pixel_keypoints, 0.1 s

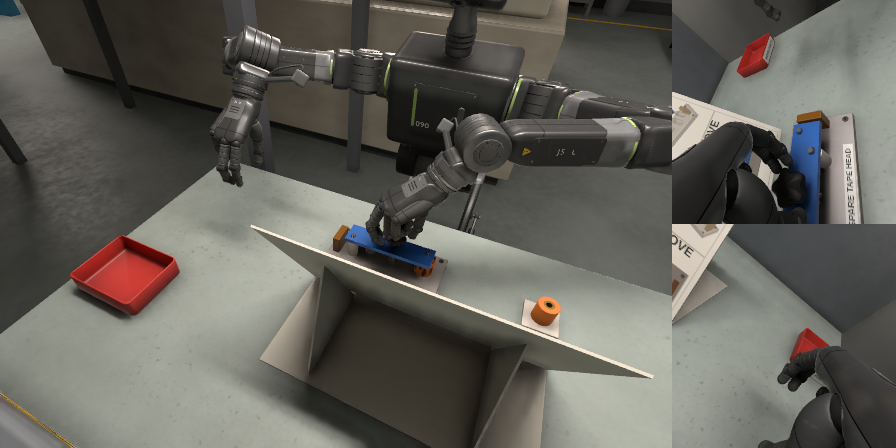R -179 -110 753, -1 73 68, -44 61 -66, 62, tips 15 8 124, 24 85 126, 6 85 125, -10 40 66, -21 39 60. L 112 19 694, 0 74 68, 100 -6 7, 45, tips 15 -17 124, 24 -77 125, 6 -76 125, -10 -41 66, -22 -39 60. Base. Camera 1426, 1 -73 -68

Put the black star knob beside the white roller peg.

R401334501424401503398434498t500500500i500500500m500500500l500500500 L567436499575519488544509512t500500500i500500500m500500500r500500499l500500500 B500500500
